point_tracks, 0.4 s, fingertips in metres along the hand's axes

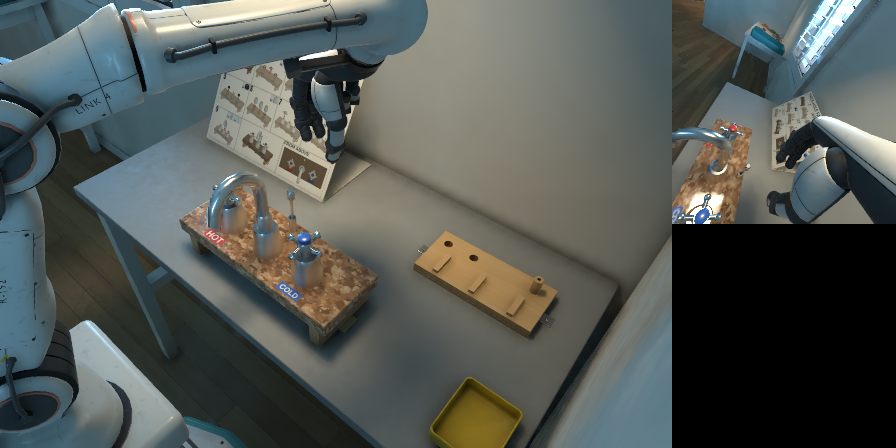R -23 -138 812, 0 71 70, -45 -63 64, 50, tips 21 31 176, 34 102 178, 9 102 178, -14 57 93, -30 56 84. Base. Camera 777, -1 -71 -70
0: (320.0, 71.4, 0.728)
1: (330.6, 150.4, 0.790)
2: (312.4, 128.3, 0.834)
3 thumb: (0.021, 0.031, 0.176)
4 index: (0.034, 0.102, 0.178)
5 middle: (0.009, 0.102, 0.178)
6 ring: (-0.014, 0.057, 0.093)
7 little: (-0.030, 0.056, 0.084)
base: (0.000, 0.000, 0.000)

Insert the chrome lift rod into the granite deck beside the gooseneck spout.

0: (347.7, 61.8, 0.708)
1: (355.0, 144.2, 0.769)
2: (338.2, 121.1, 0.815)
5 middle: (0.009, 0.103, 0.178)
7 little: (-0.030, 0.056, 0.085)
